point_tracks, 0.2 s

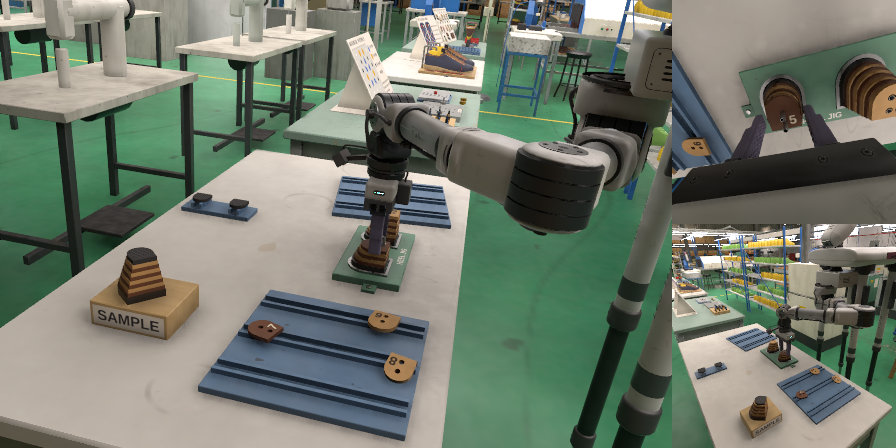R 74 28 1048, -8 92 39, 24 -36 90, 54. Base. Camera 494, 8 -92 -39
0: (384.8, 173.9, 1.001)
1: (373.3, 247.2, 1.015)
2: (380.6, 230.8, 1.082)
base: (0.000, 0.000, 0.000)

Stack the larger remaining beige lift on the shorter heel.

0: (386.8, 163.9, 0.986)
1: (377.5, 238.9, 0.999)
2: (380.0, 222.1, 1.067)
